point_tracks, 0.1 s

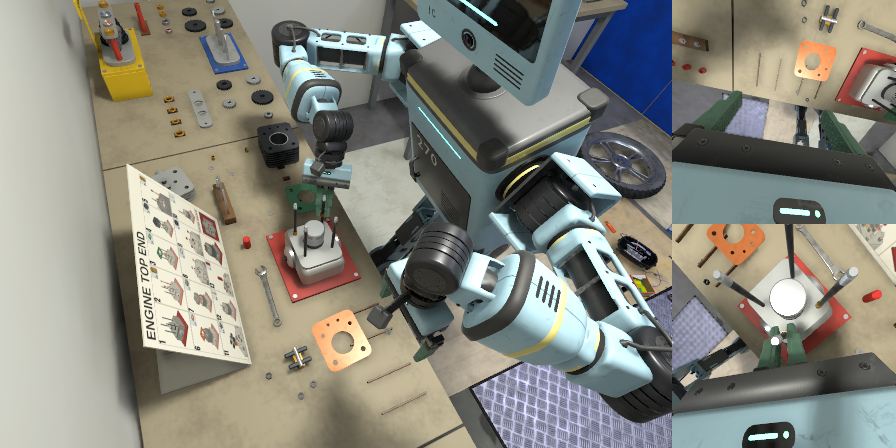R -32 -32 978, -12 89 44, -99 -13 0, 10. L 113 166 674, -9 59 80, -40 -76 51, 110. Base. Camera 920, 8 -59 -81
0: (327.4, 163.0, 0.925)
1: (327.9, 210.7, 0.978)
2: (315.8, 209.1, 0.978)
10: (420.4, 288.8, 0.577)
11: (384.2, 288.6, 0.707)
12: (421.6, 357.0, 0.641)
base: (0.000, 0.000, 0.000)

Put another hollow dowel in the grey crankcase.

0: (326.4, 172.0, 0.949)
1: (324.8, 217.8, 1.002)
2: (316.9, 216.7, 1.002)
10: (420.0, 289.0, 0.578)
11: (384.0, 288.8, 0.708)
12: (421.3, 357.2, 0.641)
